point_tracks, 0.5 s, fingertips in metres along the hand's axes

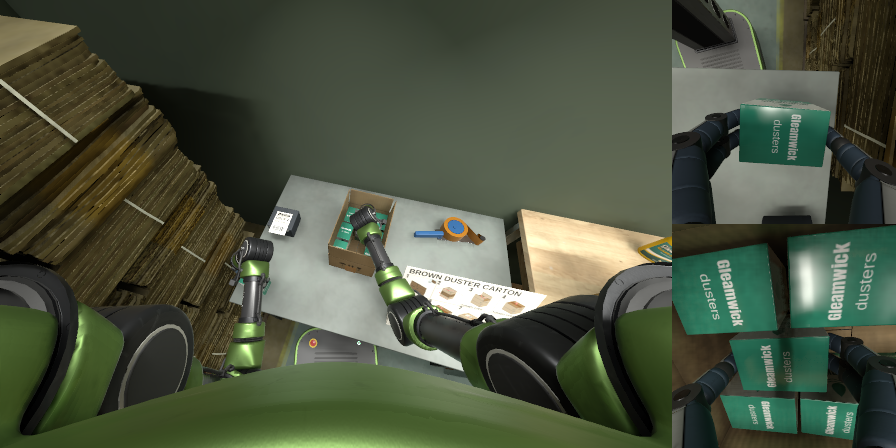R 125 10 1006, 4 39 92, -32 88 -36, 81, tips 0 -51 146, 12 48 147, -12 48 147. L -312 206 838, -6 66 75, -95 -28 17, 77, tips 0 47 146, 12 -47 147, -12 -47 147. Base. Head 0 60. Camera 963, 0 -50 -87
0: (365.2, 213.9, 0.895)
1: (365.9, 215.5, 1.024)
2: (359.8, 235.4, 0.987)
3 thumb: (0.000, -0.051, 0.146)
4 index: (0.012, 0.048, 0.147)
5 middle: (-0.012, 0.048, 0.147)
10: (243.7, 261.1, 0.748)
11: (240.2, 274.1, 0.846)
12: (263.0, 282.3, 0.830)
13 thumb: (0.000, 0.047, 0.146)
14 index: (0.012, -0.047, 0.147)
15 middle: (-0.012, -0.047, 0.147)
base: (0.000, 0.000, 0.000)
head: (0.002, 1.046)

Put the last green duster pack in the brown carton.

0: (367.2, 204.1, 0.829)
1: (367.9, 206.3, 0.959)
2: (360.9, 228.8, 0.920)
3 thumb: (0.000, -0.054, 0.146)
4 index: (0.012, 0.052, 0.147)
5 middle: (-0.012, 0.052, 0.147)
10: (264.5, 230.9, 0.664)
11: (263.7, 246.5, 0.770)
12: (278.2, 261.2, 0.736)
13 thumb: (0.000, 0.036, 0.145)
14 index: (0.012, -0.038, 0.147)
15 middle: (-0.012, -0.038, 0.147)
